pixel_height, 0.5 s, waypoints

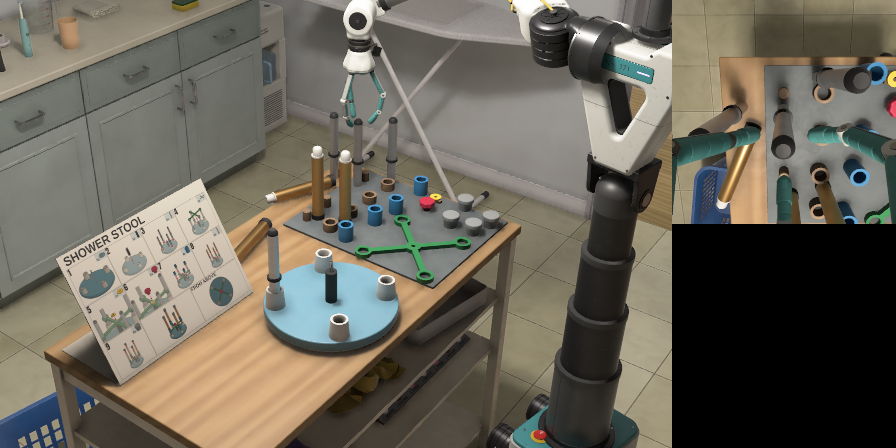R 63 1165 2365, 0 100 -1, 38 -1 -92, 53, tips 0 -33 200, 28 17 199, -28 17 199. Base. Camera 1383, 0 54 84, 100 0 0

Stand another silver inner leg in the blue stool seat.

R357128188500500500501t500500500i500500500m500500500 B500500500
